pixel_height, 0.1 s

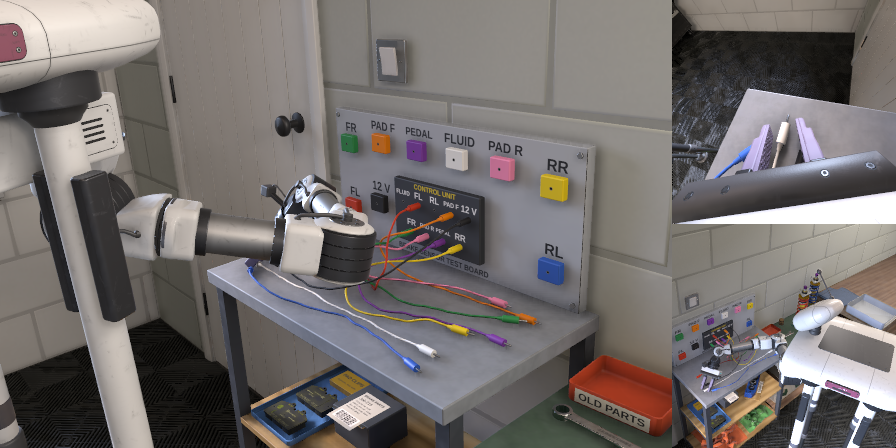R -212 557 1346, -64 70 31, 44 0 90, 33. Camera 572, -2 34 94, 100 7 0

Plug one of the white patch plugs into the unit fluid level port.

R256258015499500500467
